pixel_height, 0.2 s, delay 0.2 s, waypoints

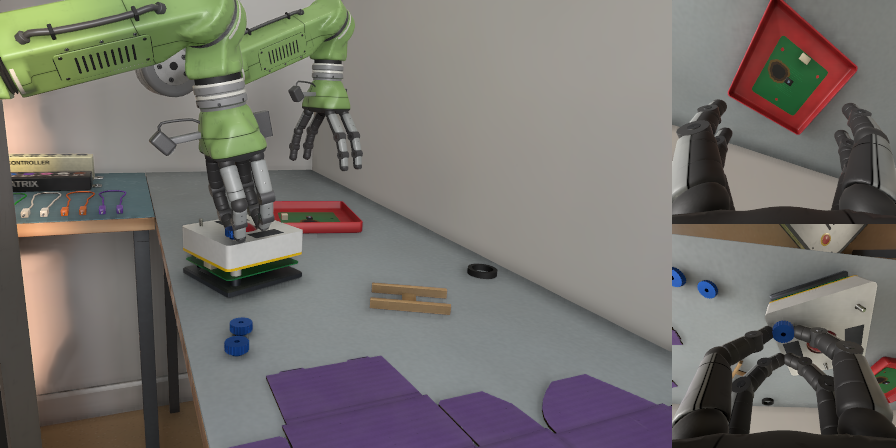R -105 178 648, 18 98 10, -47 0 88, 19, tips 18 -18 146, 18 17 145, -18 6 146, -18 -5 146. L -17 143 1032, 0 100 0, -70 0 72, 126, tips 18 73 147, 18 -73 147, -18 -73 147, -18 73 147. Base. Camera 270, 1 26 97, 100 -4 0

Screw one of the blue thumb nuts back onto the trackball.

R245227091500612500485t500510496i499488496m500487494r500513493 L323157127500500499500t500500500i500500500m500500500r500500500 B500501500
